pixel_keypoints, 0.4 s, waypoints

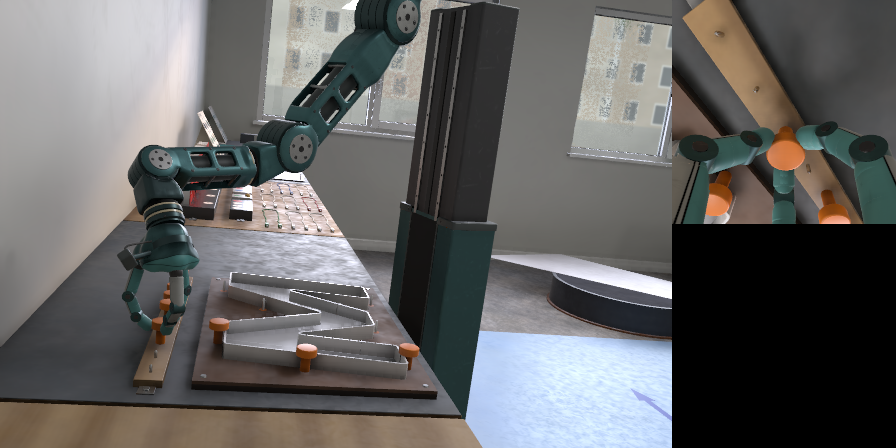R -275 156 1025, -11 98 18, -60 -21 77, 24, tips 0 -18 151, 18 10 151, -19 11 151. Base. Camera 422, 11 -98 -19

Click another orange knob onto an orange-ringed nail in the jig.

R333502494335620491321605497t500535475i458476461m543475461 B500500500
